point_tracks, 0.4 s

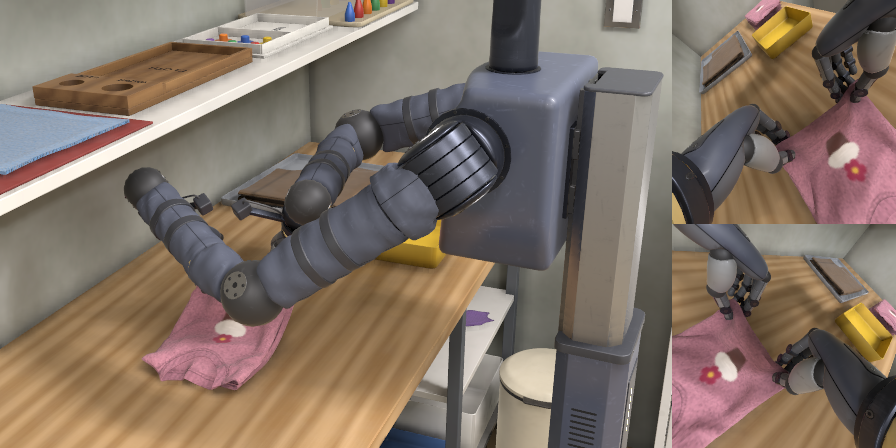R -102 117 1559, -14 95 29, -14 -31 94, 3, tips 17 35 125, 23 54 126, 3 52 126, -13 47 122, -28 49 110. L -225 105 1598, 10 96 24, -52 26 -82, 4, tips 15 -33 125, 22 -53 126, 5 -51 126, -13 -47 122, -28 -49 110. Base. Camera 798, -2 -92 -39
0: (285.3, 224.9, 1.524)
1: (277.0, 292.7, 1.548)
2: (275.9, 287.6, 1.569)
3: (0.017, 0.035, 0.125)
4: (0.023, 0.054, 0.126)
5: (0.003, 0.052, 0.126)
6: (-0.013, 0.047, 0.122)
7: (-0.028, 0.049, 0.110)
10: (199.7, 216.7, 1.568)
11: (204.6, 283.9, 1.588)
12: (213.1, 279.7, 1.607)
13: (0.015, -0.033, 0.125)
14: (0.022, -0.053, 0.126)
15: (0.005, -0.051, 0.126)
16: (-0.013, -0.047, 0.122)
17: (-0.028, -0.049, 0.110)
base: (0.000, 0.000, 0.000)

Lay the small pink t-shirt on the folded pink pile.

0: (286.5, 222.1, 1.523)
1: (278.2, 289.7, 1.548)
2: (277.2, 285.3, 1.567)
3: (0.017, 0.059, 0.116)
4: (0.020, 0.040, 0.121)
5: (0.004, 0.044, 0.122)
7: (-0.028, 0.050, 0.110)
10: (200.3, 214.2, 1.567)
11: (206.1, 281.1, 1.589)
12: (213.1, 277.6, 1.605)
13: (0.018, -0.056, 0.116)
14: (0.020, -0.039, 0.120)
15: (0.005, -0.043, 0.122)
17: (-0.028, -0.050, 0.110)
